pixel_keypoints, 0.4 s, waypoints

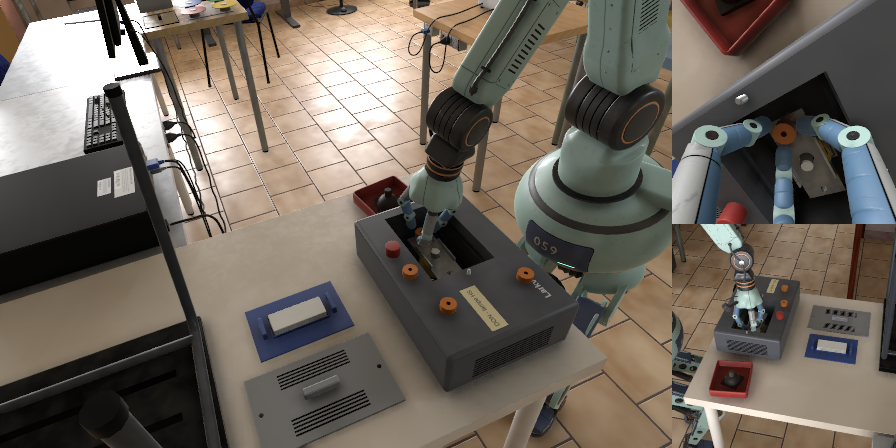R 166 10 861, -7 66 74, 77 51 -38, 29, tips 0 -23 147, 20 11 147, -20 11 147. Base. Camera 664, -9 -75 -65

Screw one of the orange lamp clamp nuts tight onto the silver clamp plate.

R602434518575506493595510516t500507500i496498500m504498500
